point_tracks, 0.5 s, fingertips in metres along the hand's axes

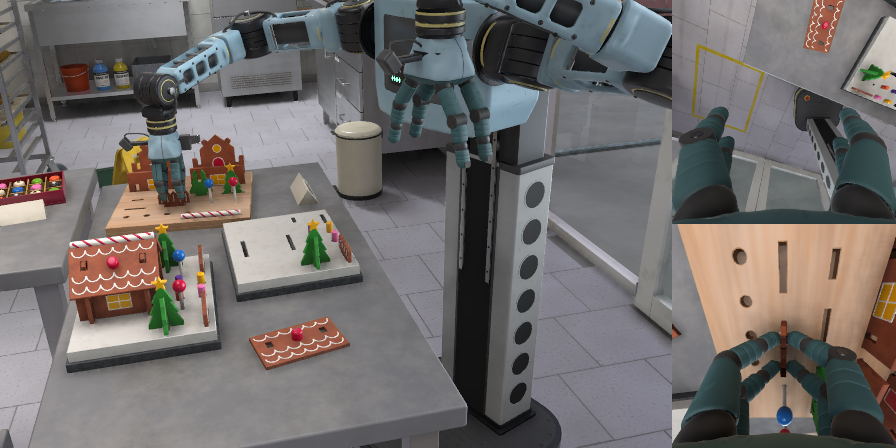R -350 -69 1431, 5 91 41, -10 -40 91, 7, tips 18 -11 131, 19 12 131, -19 10 131, -19 -12 131. L 130 -105 857, 4 91 41, -56 -32 77, 112, tips 19 66 131, 19 -66 131, -19 -66 131, -19 66 131. Base. Camera 563, -4 -91 -41
0: (162.8, 136.8, 1.382)
1: (170.7, 193.0, 1.419)
2: (172.2, 188.5, 1.443)
3 thumb: (0.018, -0.011, 0.131)
4 index: (0.019, 0.012, 0.131)
5 middle: (-0.019, 0.010, 0.131)
6 ring: (-0.019, -0.012, 0.131)
10: (438.6, 45.3, 0.807)
11: (404.0, 129.8, 0.907)
12: (473.4, 153.1, 0.806)
13 thumb: (0.019, 0.066, 0.131)
14 index: (0.019, -0.066, 0.131)
15 middle: (-0.019, -0.066, 0.131)
16 ring: (-0.019, 0.066, 0.131)
base: (0.000, 0.000, 0.000)

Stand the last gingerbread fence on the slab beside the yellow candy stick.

0: (163.2, 137.6, 1.382)
1: (171.1, 193.3, 1.422)
2: (172.2, 189.9, 1.441)
3 thumb: (0.018, 0.000, 0.127)
4 index: (0.019, -0.005, 0.124)
5 middle: (-0.019, -0.007, 0.123)
6 ring: (-0.019, 0.005, 0.124)
10: (438.8, 45.2, 0.807)
11: (404.1, 129.8, 0.907)
12: (473.5, 153.0, 0.806)
